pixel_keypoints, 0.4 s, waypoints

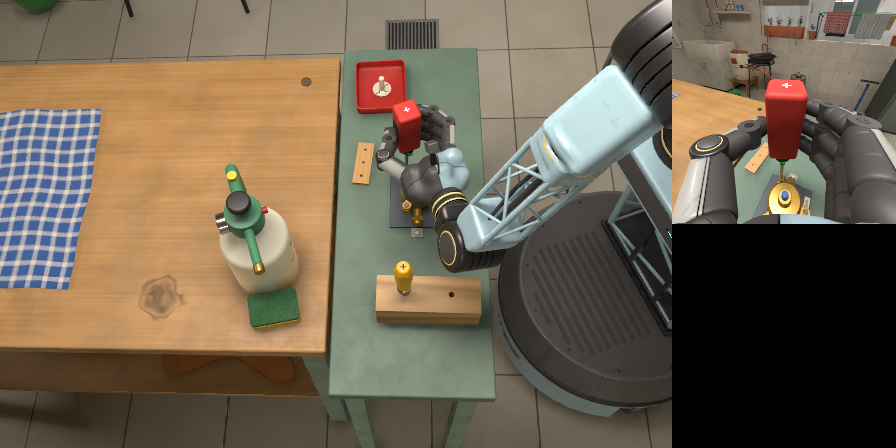R 130 -167 1295, -29 -72 63, 95 -32 8, 36, tips 0 -30 174, 30 29 178, 0 29 178, -30 30 178. Camera 1315, -9 -44 -89

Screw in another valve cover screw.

R594430505559369506580359505t500525491i500485496m500485496r500484495
